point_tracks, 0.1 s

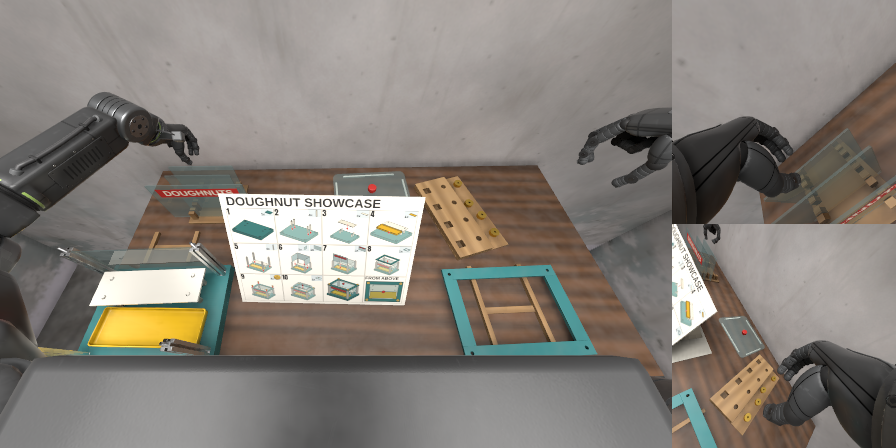R 410 -85 383, 0 53 85, -42 -77 48, 40, tips 13 13 105, 20 66 105, 6 65 105, -9 34 56, -18 33 50. L -379 -178 655, -1 55 84, 1 84 -54, 22, tips 13 -22 105, 20 -56 105, 5 -56 105, -8 -34 56, -18 -33 50. Base. Head 0 58. Camera 668, 0 -52 -85
0: (701.4, 90.2, 0.281)
1: (622.3, 180.5, 0.368)
2: (585.8, 154.5, 0.397)
3: (0.013, 0.013, 0.105)
4: (0.020, 0.066, 0.105)
5: (0.006, 0.065, 0.105)
6: (-0.009, 0.034, 0.056)
7: (-0.018, 0.033, 0.050)
10: (164.2, 113.2, 0.554)
11: (187.4, 160.7, 0.643)
12: (192.3, 149.6, 0.666)
13: (0.013, -0.022, 0.105)
14: (0.020, -0.056, 0.105)
15: (0.005, -0.056, 0.105)
16: (-0.008, -0.034, 0.056)
17: (-0.018, -0.033, 0.050)
base: (0.000, 0.000, 0.000)
head: (0.000, 1.018)

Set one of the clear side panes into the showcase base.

0: (702.0, 90.3, 0.280)
1: (622.6, 180.8, 0.368)
2: (585.9, 154.6, 0.396)
4: (0.020, 0.065, 0.106)
5: (0.006, 0.064, 0.105)
7: (-0.018, 0.033, 0.049)
10: (170.3, 120.2, 0.575)
11: (192.7, 164.8, 0.666)
12: (197.0, 153.7, 0.688)
13: (0.013, -0.021, 0.104)
17: (-0.017, -0.033, 0.050)
